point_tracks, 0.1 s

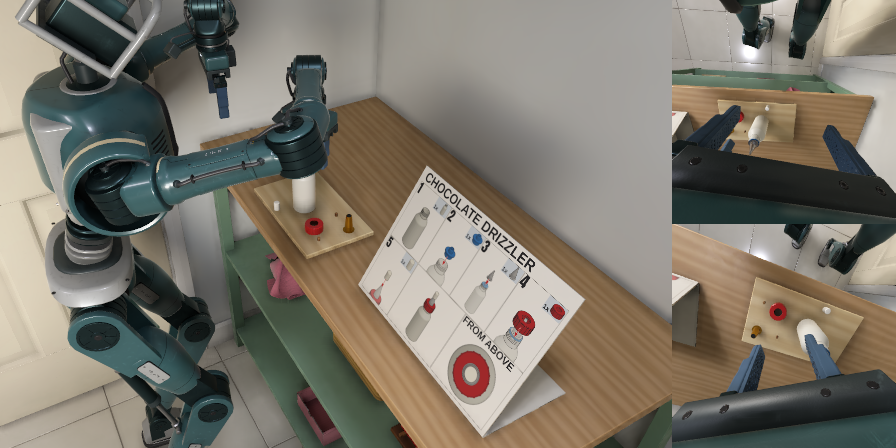R -56 -143 1398, -1 78 62, -88 -30 37, 54. L -255 -270 1379, 0 78 63, -33 -59 73, 110. Base. Camera 965, 0 -78 -63
0: (308.6, 109.3, 1.323)
1: (324.4, 162.5, 1.384)
2: (295.2, 153.6, 1.411)
10: (210.8, 45.9, 1.303)
11: (211.8, 85.6, 1.427)
12: (223.5, 112.5, 1.331)
base: (0.000, 0.000, 0.000)

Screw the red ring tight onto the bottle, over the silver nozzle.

0: (310.2, 131.0, 1.339)
1: (326.7, 181.5, 1.404)
2: (295.9, 174.6, 1.424)
10: (210.8, 45.9, 1.304)
11: (211.8, 85.6, 1.427)
12: (223.5, 112.5, 1.331)
